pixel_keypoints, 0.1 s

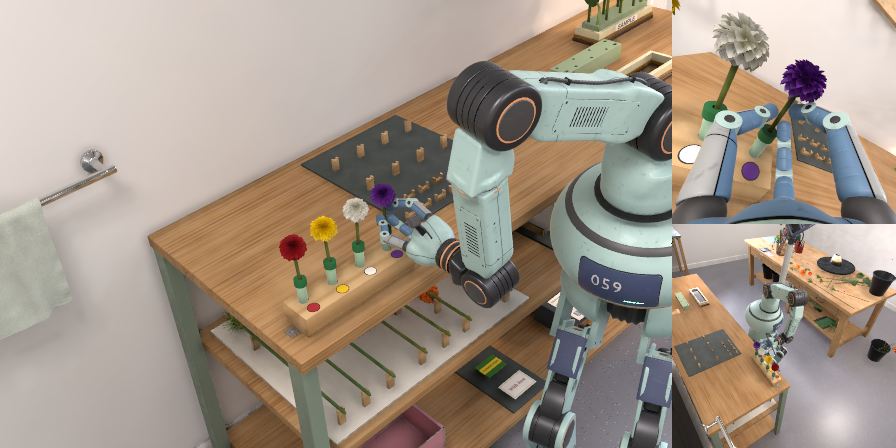R 101 -15 1495, -64 -43 64, 76 -46 46, 15, tips 0 -16 147, 13 8 146, -13 7 147. Base. Camera 1001, -10 -80 -59

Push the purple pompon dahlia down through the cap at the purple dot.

R605536490551500489566486491t500498500i503501501m496501500 B500500500
